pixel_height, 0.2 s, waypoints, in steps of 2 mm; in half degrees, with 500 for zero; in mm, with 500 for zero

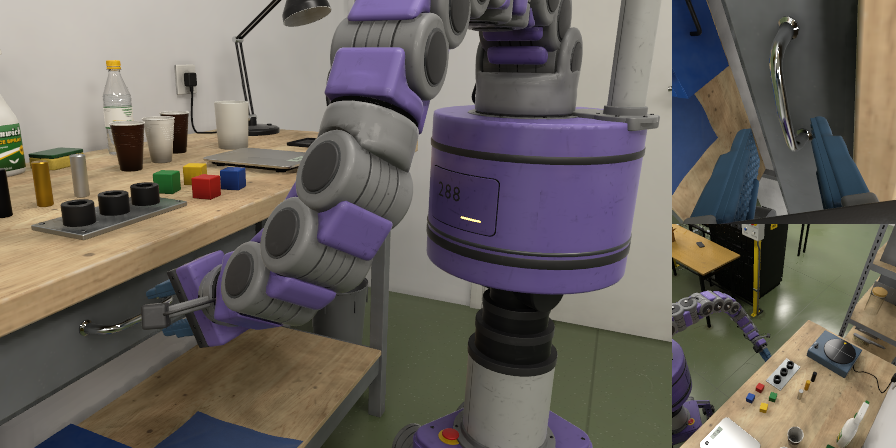R -209 305 655, -69 40 60, -38 -91 18, 40. Camera 1127, 0 28 96, 100 0 0

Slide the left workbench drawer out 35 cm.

R154310404499500500496
